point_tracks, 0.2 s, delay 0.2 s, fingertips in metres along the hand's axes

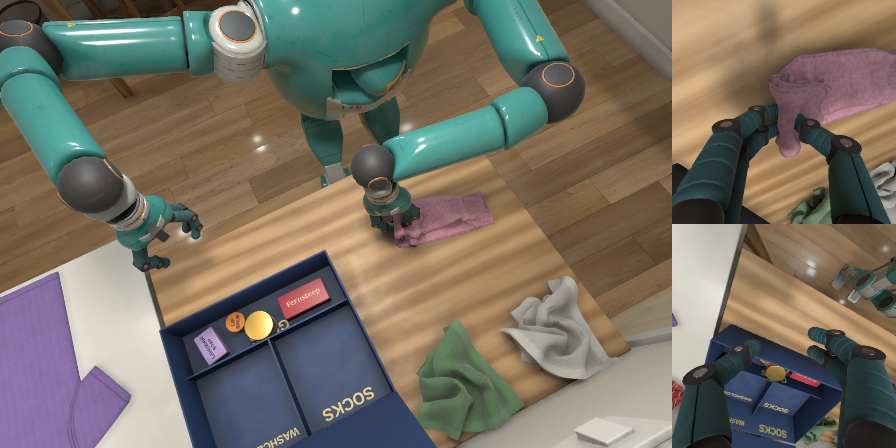R -285 39 734, 10 37 92, 57 -78 26, 52, tips 0 -35 145, 12 34 147, -12 34 147. L 128 -3 870, 29 38 88, 96 -8 -28, 7, tips 0 15 147, 12 -10 147, -12 -7 148. Base. Camera 852, -9 -38 -92
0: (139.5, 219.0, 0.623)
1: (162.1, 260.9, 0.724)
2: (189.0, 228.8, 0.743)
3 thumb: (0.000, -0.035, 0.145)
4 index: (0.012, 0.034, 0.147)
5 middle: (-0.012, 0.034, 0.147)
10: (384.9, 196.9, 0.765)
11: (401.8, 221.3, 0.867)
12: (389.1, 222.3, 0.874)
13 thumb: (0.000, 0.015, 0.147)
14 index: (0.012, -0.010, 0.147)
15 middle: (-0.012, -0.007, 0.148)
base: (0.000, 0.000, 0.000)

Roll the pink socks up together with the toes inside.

0: (139.6, 219.1, 0.623)
1: (162.2, 261.0, 0.724)
2: (189.1, 228.8, 0.743)
5 middle: (-0.012, 0.034, 0.146)
10: (408.5, 191.4, 0.744)
11: (404.6, 218.3, 0.854)
12: (394.9, 218.3, 0.854)
13 thumb: (0.000, 0.005, 0.143)
14 index: (0.012, -0.004, 0.145)
15 middle: (-0.012, 0.000, 0.145)
